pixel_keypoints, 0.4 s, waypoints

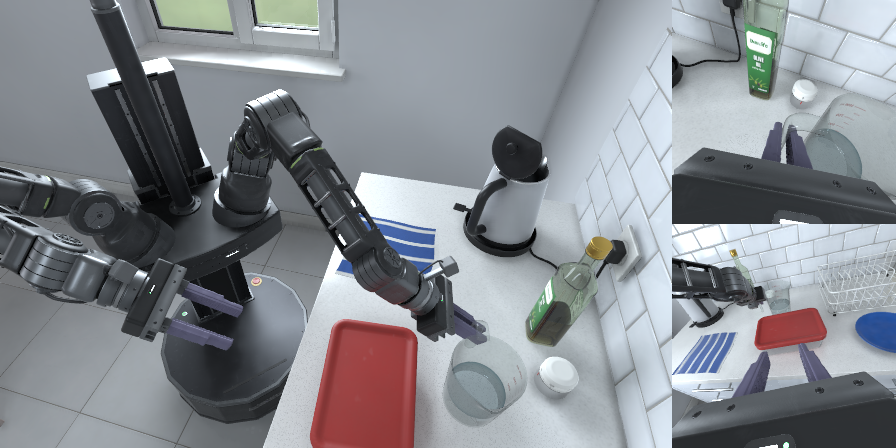R -174 164 643, 86 42 30, -11 72 -69, 48. L 271 209 760, 77 52 36, -15 70 -70, 10. Camera 1693, -2 -70 -72

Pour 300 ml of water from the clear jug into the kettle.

R320610500399623500386679500 L600607473643658480643643471
